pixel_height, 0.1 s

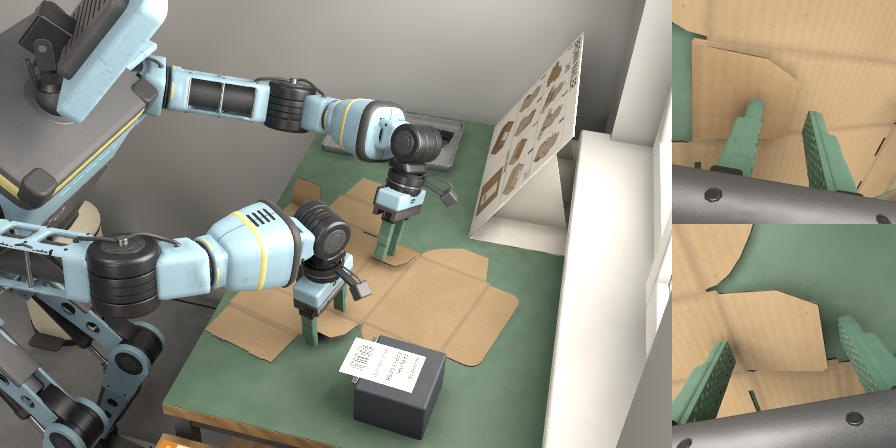R 1 1025 1034, 5 100 6, -52 7 -85, 80. L 111 1017 1211, -22 91 -35, -50 -41 -76, 31. Base. Camera 1046, 1 62 78, 100 -2 0

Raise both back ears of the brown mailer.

R328319016501500500500 L384252023499500501500 B500500500
